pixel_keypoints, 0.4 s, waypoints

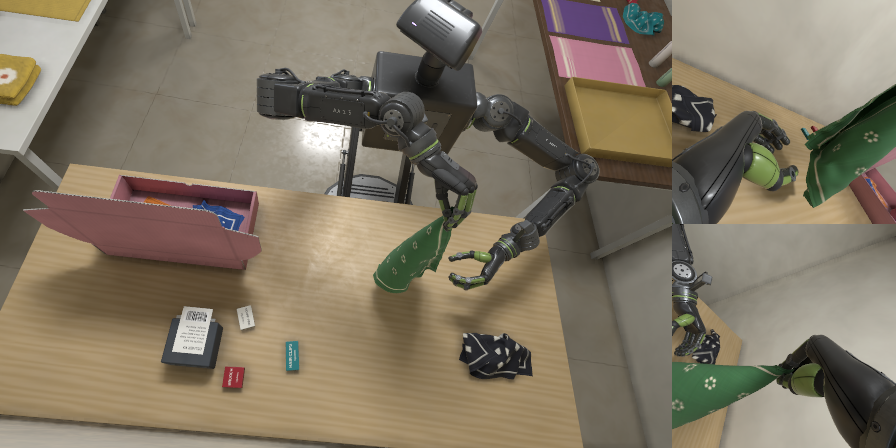R 219 -8 715, 0 89 45, 94 15 -31, 0, tips 13 48 124, 23 53 126, 3 45 125, -13 47 122, -28 49 109. L 319 118 997, -99 -2 17, 9 -90 42, 33, tips 15 -23 124, 21 -70 125, 4 -71 125, -12 -71 122, -28 -73 109. Base. Camera 1082, 10 -42 -90

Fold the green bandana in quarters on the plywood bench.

R628401527606490497616495497t506531484i496477490m502493496r500501500 L663566500616548502617580498t501500500i500500500m500500500r500500500l500500500 B500500500
